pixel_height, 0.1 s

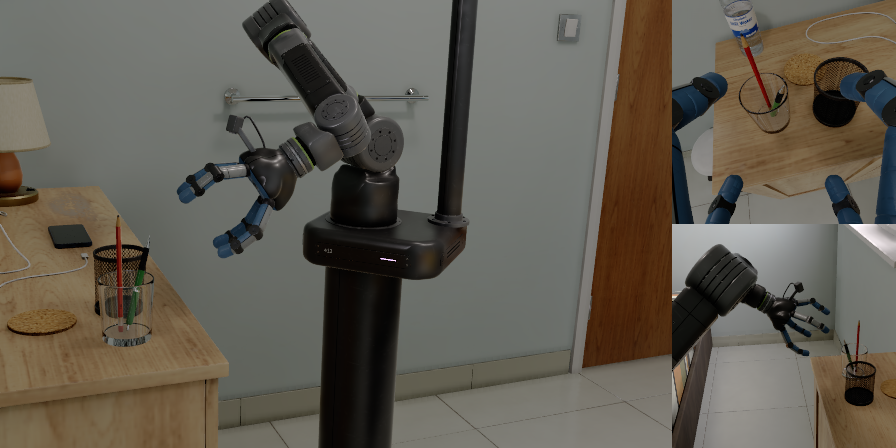R -182 320 1246, -80 56 -24, 26 67 69, 118, tips 0 -67 147, 67 0 147, 0 67 147, -67 0 147. Camera 488, 1 25 97, 100 -4 0

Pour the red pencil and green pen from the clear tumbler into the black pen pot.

R199230150505482513501t500500500i500500500m500500500r500500500
